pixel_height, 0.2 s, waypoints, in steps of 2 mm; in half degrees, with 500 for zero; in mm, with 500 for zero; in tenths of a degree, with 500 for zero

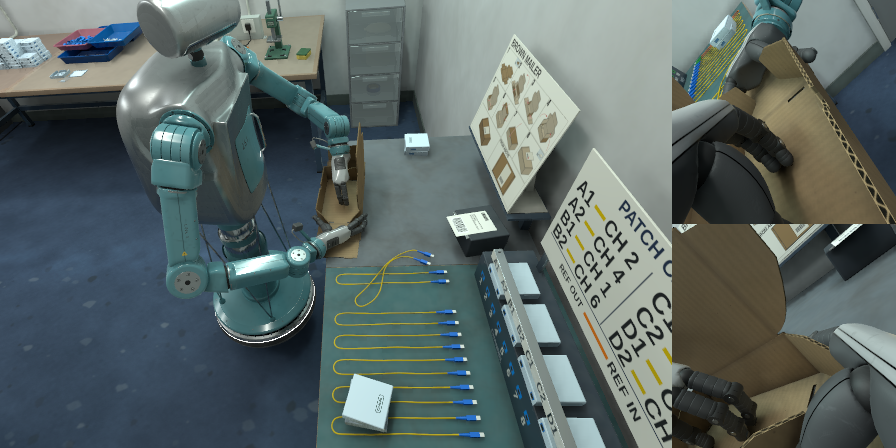R -44 791 772, 6 14 99, 100 4 -7, 96, tips 8 -30 113, 23 126 114, 4 124 117. L -35 804 878, 8 100 -1, -6 2 100, 60, tips 12 -6 124, 20 -78 125, 4 -84 125. Base. Camera 1621, -5 73 68, 100 7 0

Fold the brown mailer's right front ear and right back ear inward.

R339215413505498498499t500500500i500495503m500500500 L341197401502500501499t503495501i500493500m500500500 B500500500
